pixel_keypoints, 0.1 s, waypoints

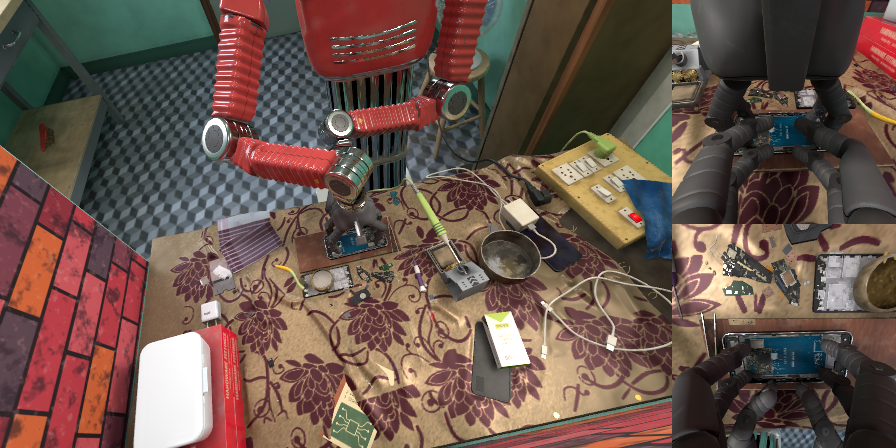R 50 33 829, 11 53 84, -97 24 -2, 77, tips 18 -44 147, 18 49 146, -18 49 147, -18 -47 146. L 38 0 831, 17 99 -3, -99 17 1, 22, tips 18 19 146, 18 -19 147, -18 -19 147, -18 18 146. Camera 744, -11 -53 -84

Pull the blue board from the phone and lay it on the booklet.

R516476496536512497503524497t500543486i500438478m500438478r500560477 L506428505505504507525498506t500501500i500499500m500500500r500510503
